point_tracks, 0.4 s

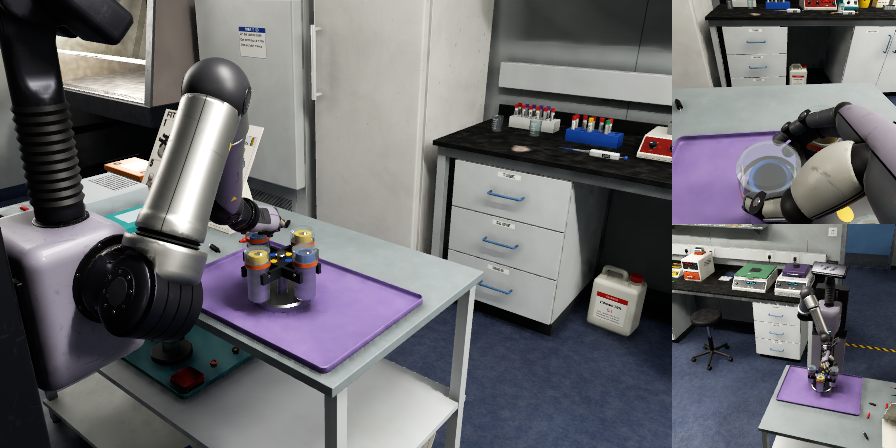R -164 10 1233, -29 38 88, 92 -14 37, 45, tips 13 11 105, 20 68 105, 5 68 105, -8 36 47. Base. Camera 627, 0 -93 -38
0: (267.8, 204.1, 1.128)
1: (241.8, 229.8, 1.222)
2: (271.7, 225.4, 1.245)
3: (0.013, 0.011, 0.105)
4: (0.020, 0.068, 0.105)
5: (0.005, 0.068, 0.105)
6: (-0.008, 0.036, 0.047)
base: (0.000, 0.000, 0.000)

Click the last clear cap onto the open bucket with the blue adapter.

0: (268.2, 211.4, 1.134)
1: (245.8, 235.9, 1.231)
2: (268.7, 232.5, 1.249)
3: (0.014, 0.026, 0.103)
4: (0.019, 0.062, 0.105)
5: (0.005, 0.060, 0.103)
6: (-0.008, 0.036, 0.048)
